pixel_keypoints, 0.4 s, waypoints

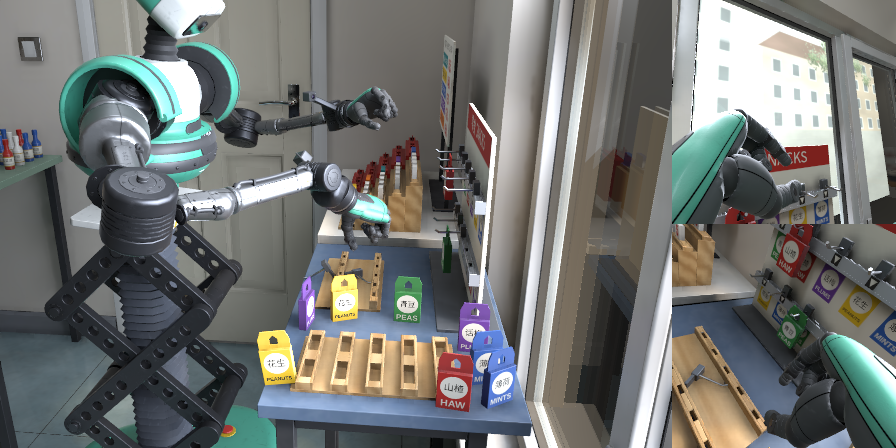R 55 33 1217, 1 78 62, 88 -30 37, 17, tips 15 24 124, 15 70 126, 6 43 74, -10 40 66, -22 39 59. L 97 -226 1337, 26 62 -74, -59 71 38, 8, tips 15 -30 124, 15 -63 126, 6 -44 74, -10 -41 66, -21 -39 59. Base. Camera 583, 0 -94 -33

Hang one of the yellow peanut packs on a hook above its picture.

R523516453501577470522572469t500500500i500500500m500500500r500500500l500500499 L527304500541349499547337501t500500500i500501500m500500500r500500500l500500499 B500500500
